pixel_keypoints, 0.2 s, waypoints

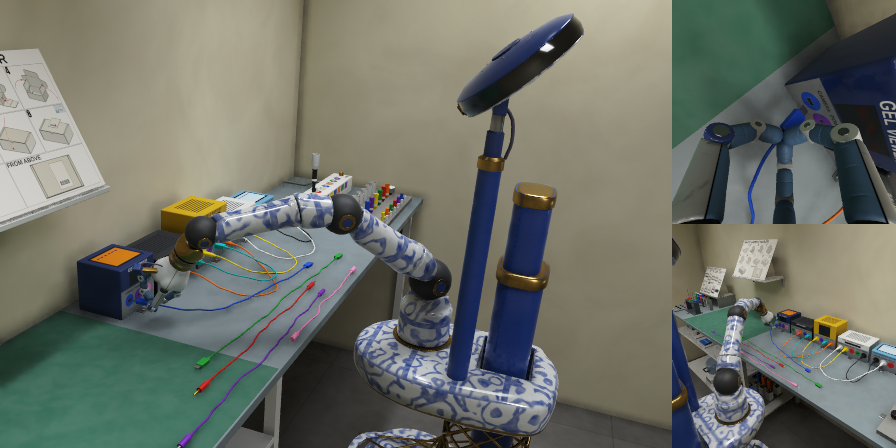R -445 188 1554, -59 67 45, -3 -57 82, 3, tips 0 -11 132, 7 4 131, -8 5 133. Base. Camera 1573, 8 -94 -33

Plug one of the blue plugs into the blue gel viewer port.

R337570503313622504313615501t500501499i500500500m502498498 B500500500
